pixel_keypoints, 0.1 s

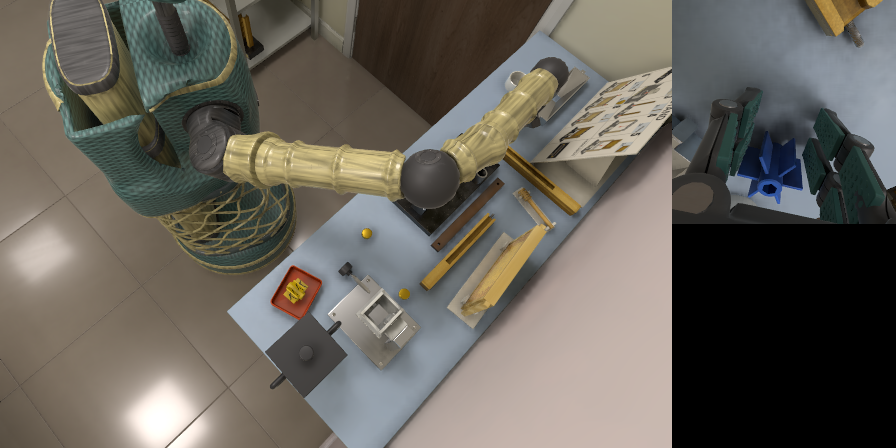R 513 -306 1265, -3 24 97, -98 -19 2, 50. Base. Camera 1091, 5 -33 -94

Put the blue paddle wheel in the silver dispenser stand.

R689313500678347500664344500 B500500500
